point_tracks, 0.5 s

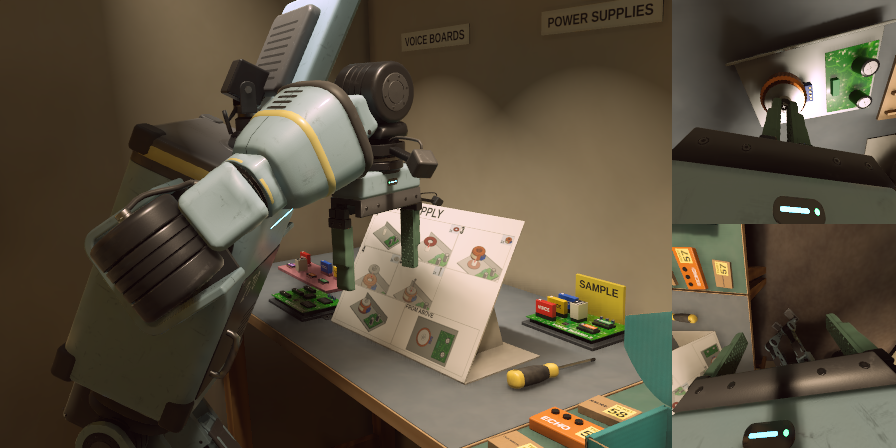R 52 53 832, 5 98 20, -68 18 -71, 110. L 196 79 1832, 5 98 20, 9 19 -98, 10. Base. Camera 518, -5 -98 -20
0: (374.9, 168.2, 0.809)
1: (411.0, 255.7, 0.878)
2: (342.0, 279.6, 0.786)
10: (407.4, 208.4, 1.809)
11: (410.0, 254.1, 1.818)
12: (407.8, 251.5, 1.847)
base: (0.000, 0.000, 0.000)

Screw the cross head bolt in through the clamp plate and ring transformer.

0: (375.1, 167.9, 0.809)
1: (411.2, 255.5, 0.878)
2: (342.2, 279.3, 0.786)
10: (407.8, 208.4, 1.809)
11: (410.8, 254.7, 1.811)
12: (407.6, 250.8, 1.854)
